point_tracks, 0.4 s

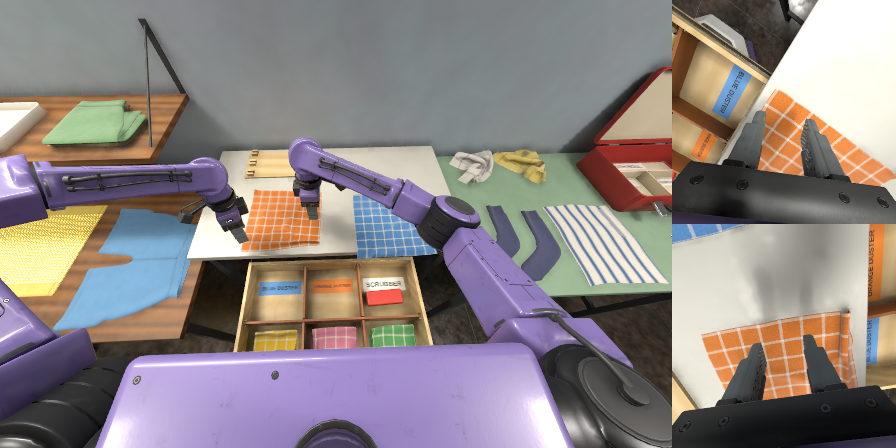R -69 -46 695, 0 53 85, 0 85 -53, 44. L -277 24 651, 1 61 79, -43 -71 56, 42. Base. Camera 750, 0 -53 -85
0: (308.8, 181.5, 0.593)
1: (313.3, 199.9, 0.712)
2: (312.1, 216.6, 0.678)
10: (223.2, 203.0, 0.556)
11: (237.8, 223.5, 0.668)
12: (241.9, 239.2, 0.634)
base: (0.000, 0.000, 0.000)

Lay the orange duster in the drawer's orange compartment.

0: (308.9, 182.3, 0.598)
1: (313.4, 200.4, 0.717)
2: (312.1, 217.1, 0.683)
10: (229.4, 185.8, 0.591)
11: (246.2, 204.1, 0.709)
12: (243.4, 221.1, 0.673)
